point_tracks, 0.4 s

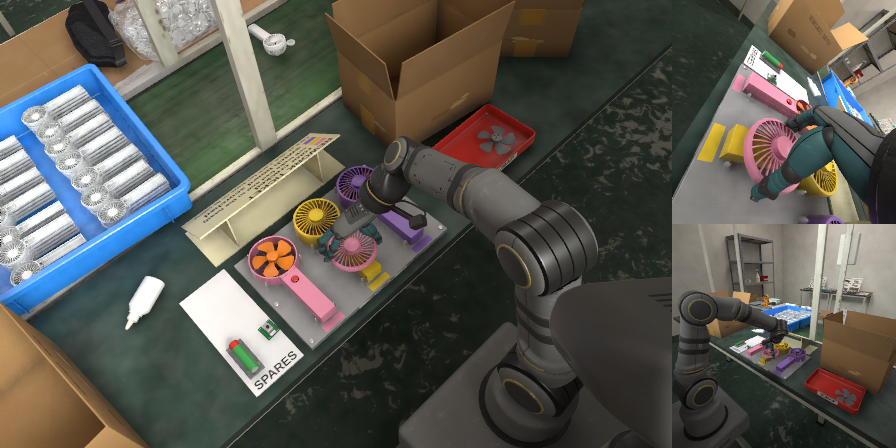R 28 45 1027, 5 57 82, -96 27 -13, 81, tips 12 -12 102, 18 87 105, 3 85 106. Base. Camera 922, -10 -56 -83
0: (348.1, 208.6, 0.929)
1: (376.4, 240.0, 1.034)
2: (323.9, 255.1, 1.021)
3: (0.012, -0.012, 0.102)
4: (0.018, 0.087, 0.105)
5: (0.003, 0.085, 0.106)
base: (0.000, 0.000, 0.000)

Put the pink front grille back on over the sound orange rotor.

0: (342.8, 203.4, 0.917)
1: (369.9, 236.8, 1.021)
2: (321.5, 249.8, 1.011)
3: (0.014, 0.024, 0.105)
4: (0.017, 0.065, 0.109)
5: (0.003, 0.073, 0.106)
